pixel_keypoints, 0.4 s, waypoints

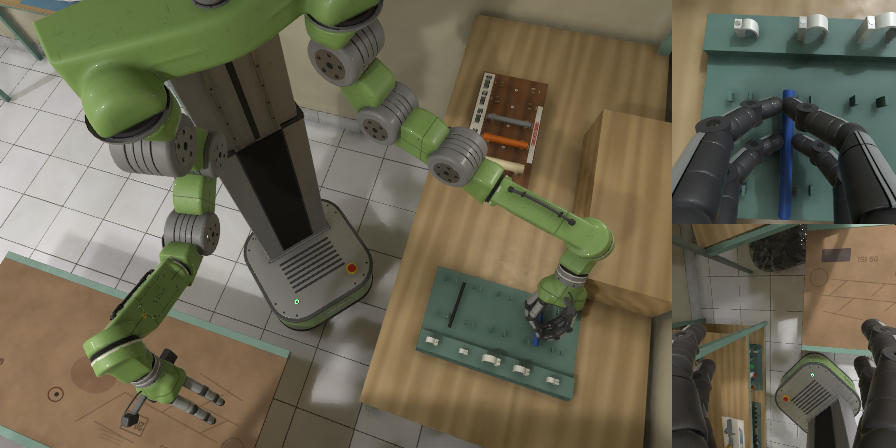R -312 363 913, 20 63 75, -92 -14 36, 126, tips 18 -74 147, 18 74 147, -18 74 147, -18 -74 147. L 474 241 1014, -12 84 54, -95 -26 19, 0, tips 18 4 147, 18 -8 147, -18 -8 147, -18 15 147. Base. Camera 1094, -7 -41 -91

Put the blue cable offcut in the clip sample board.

R319727500t500500500i500500500m500500500r500500500 L728591479702650480711654480t500497499i500505498m500505497r500495498 B500500500
